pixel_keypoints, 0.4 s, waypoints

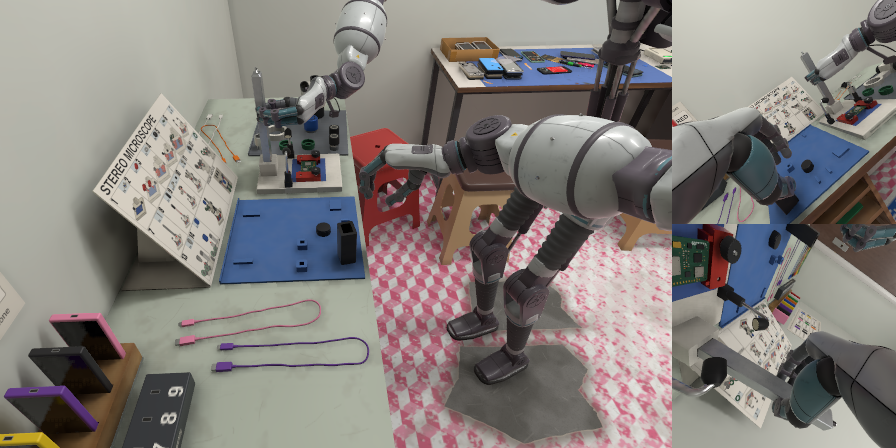R -188 -299 1066, -100 5 0, 3 66 -75, 24, tips 23 35 153, 34 79 155, 9 79 155. L 100 -67 892, -41 64 65, 89 43 14, 30, tips 21 -33 153, 34 -83 155, 9 -84 155. Base. Camera 1478, -1 -76 -65

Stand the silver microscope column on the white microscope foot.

R473331505429330500428338510t503532488i497483495m499485494 L573392500t500501501i500499500m500499500 B500500500
